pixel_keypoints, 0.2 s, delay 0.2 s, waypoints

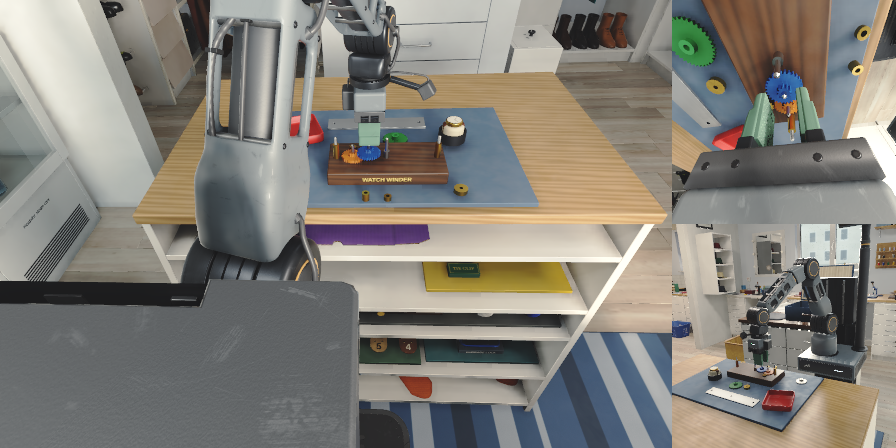R 63 -172 780, 5 73 68, -5 69 -73, 28. Base. Camera 503, -5 -73 -68

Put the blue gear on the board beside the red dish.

R532282513532363511532382511 B500500500
